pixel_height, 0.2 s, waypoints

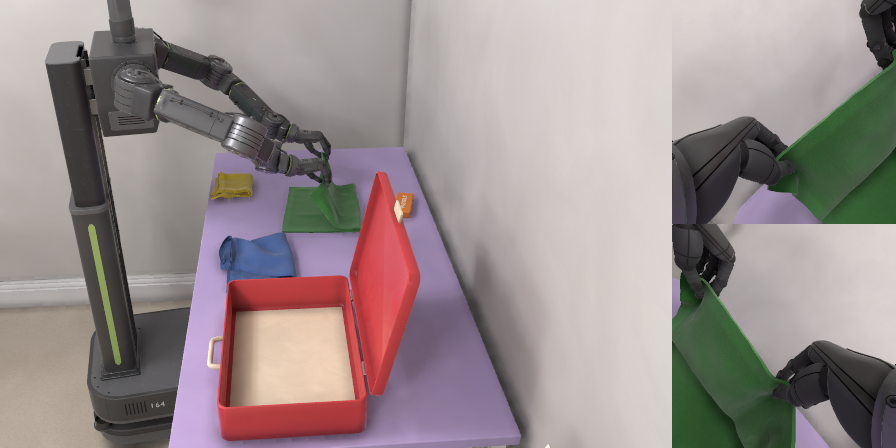R -31 959 1886, 51 85 12, 79 -52 32, 0, tips 12 35 105, 19 44 106, 2 42 107, -11 38 102, -23 39 92. L -34 962 2070, 52 85 -5, -85 52 7, 0, tips 12 -37 103, 18 -47 106, 3 -44 105, -10 -38 103, -23 -40 92. Base. Camera 1097, 0 51 86, 100 0 0

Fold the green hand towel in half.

R315188113499499495501t505533481i497481491m503488493l500500500 L316163111501500495500t505472483i499520490m501509495r500500500l500500500 B500500500
